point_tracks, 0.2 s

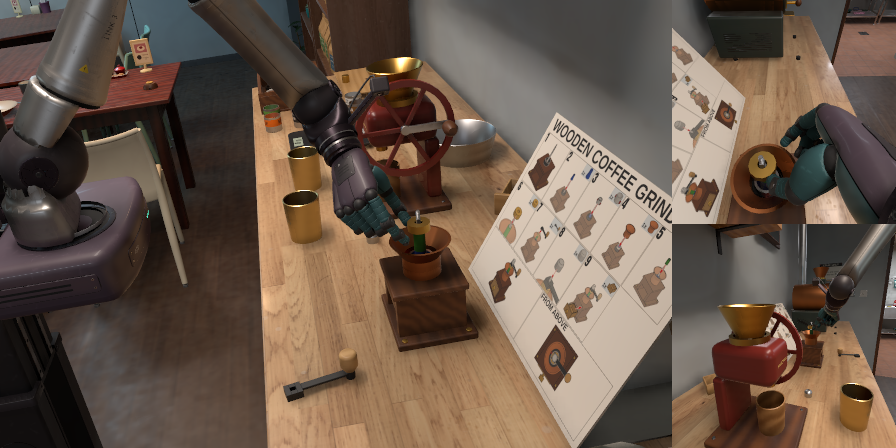R 98 6 976, 67 70 24, -19 48 -85, 24, tips 14 19 124, 15 73 126, 6 43 74, -10 40 66, -21 39 59. Base. Camera 1555, -12 -88 -47
0: (347.6, 167.3, 0.947)
1: (404.3, 219.7, 0.995)
2: (401.0, 234.6, 0.957)
3: (0.014, 0.019, 0.124)
4: (0.015, 0.073, 0.126)
5: (0.006, 0.043, 0.074)
6: (-0.010, 0.040, 0.066)
7: (-0.021, 0.039, 0.059)
base: (0.000, 0.000, 0.000)

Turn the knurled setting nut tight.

0: (359.7, 167.1, 0.941)
1: (415.6, 221.2, 0.986)
2: (414.2, 231.9, 0.958)
3: (0.016, 0.021, 0.124)
5: (0.006, 0.044, 0.075)
7: (-0.021, 0.039, 0.060)
